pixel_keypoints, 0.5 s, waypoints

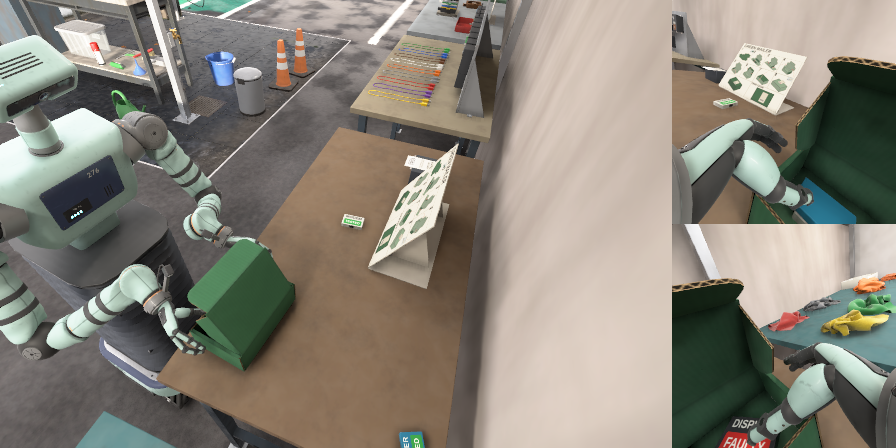R -322 259 845, 84 32 43, 8 72 -69, 81, tips 13 -10 104, 18 89 104, 3 89 106. L -223 123 980, 42 90 -14, -86 34 -38, 61, tips 13 -3 105, 18 -76 105, 4 -76 105. Base. Camera 1695, 4 -69 -72

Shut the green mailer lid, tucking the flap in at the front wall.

R307641494t500499500i500500500m500500500 L403499510406563511431547511t500500500i500499499m500500500 B500500500
